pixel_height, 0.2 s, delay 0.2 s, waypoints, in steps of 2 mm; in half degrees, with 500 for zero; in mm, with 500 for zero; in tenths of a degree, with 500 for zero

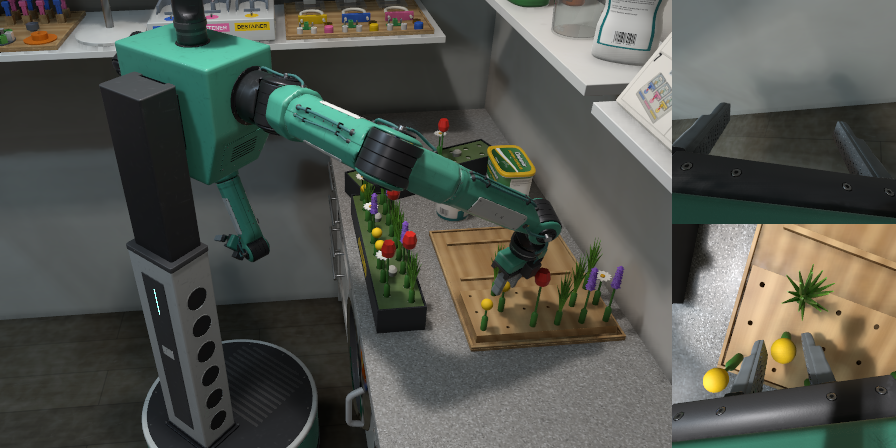R 363 925 1110, -16 97 21, 82 1 57, 37. L -396 1352 1864, -54 44 72, 75 64 16, 110. Base. Camera 1939, -1 56 83, 100 2 0

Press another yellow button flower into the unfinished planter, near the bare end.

R503285506500500500463 L230244293500500500500 B500500500
